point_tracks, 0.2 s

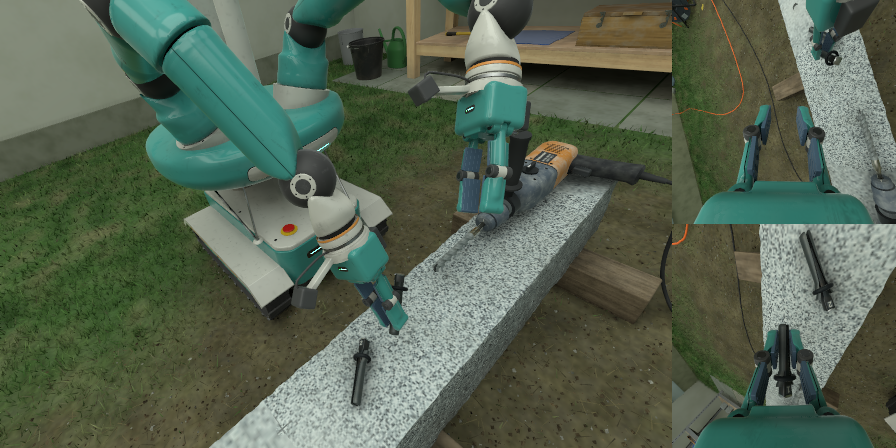R 80 133 481, 49 81 31, -60 7 79, 13. L 179 -29 412, -9 100 3, -21 -5 98, 34. Camera 762, -15 -78 -61
0: (350.2, 249.5, 0.444)
1: (398.5, 316.3, 0.468)
2: (381.6, 312.8, 0.494)
10: (488.6, 103.2, 0.408)
11: (465.6, 200.4, 0.438)
12: (493.0, 199.6, 0.385)

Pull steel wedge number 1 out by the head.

0: (338.3, 250.3, 0.441)
1: (390.0, 312.9, 0.469)
2: (381.4, 310.0, 0.486)
10: (459.9, 118.1, 0.423)
11: (439.6, 211.0, 0.453)
12: (462.6, 211.6, 0.401)
